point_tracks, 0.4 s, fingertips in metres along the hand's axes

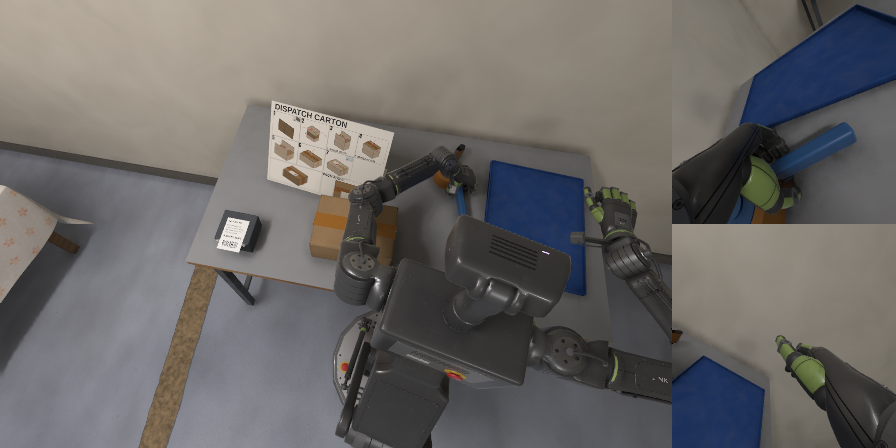R 691 -29 981, 18 -4 98, 30 -95 -9, 0, tips 64 96 80, 23 81 105, 5 84 111, -13 78 106, -32 68 91. L 445 -116 1325, 1 43 90, -100 9 -3, 49, tips 15 -14 124, 22 -78 125, 4 -78 125, -13 -79 121, -27 -86 108. Base. Camera 1977, 0 -43 -90
0: (617.4, 212.5, 0.863)
1: (590.2, 215.6, 0.982)
2: (592.9, 208.5, 0.980)
3 thumb: (0.064, 0.096, 0.080)
4 index: (0.023, 0.081, 0.105)
5 middle: (0.005, 0.084, 0.111)
6 ring: (-0.013, 0.078, 0.106)
7 little: (-0.032, 0.068, 0.091)
10: (468.0, 172.5, 1.217)
11: (448.0, 191.8, 1.324)
12: (466.7, 190.2, 1.326)
13 thumb: (0.015, -0.014, 0.124)
14 index: (0.022, -0.078, 0.125)
15 middle: (0.004, -0.078, 0.125)
16 ring: (-0.013, -0.079, 0.121)
17 little: (-0.027, -0.086, 0.108)
base: (0.000, 0.000, 0.000)

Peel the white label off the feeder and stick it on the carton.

0: (617.8, 212.5, 0.863)
1: (590.4, 215.6, 0.982)
2: (593.1, 208.6, 0.980)
5 middle: (0.005, 0.085, 0.111)
10: (469.8, 169.3, 1.201)
11: (449.5, 189.4, 1.308)
12: (468.3, 187.9, 1.310)
13 thumb: (0.015, -0.015, 0.124)
14 index: (0.021, -0.078, 0.125)
17 little: (-0.027, -0.081, 0.109)
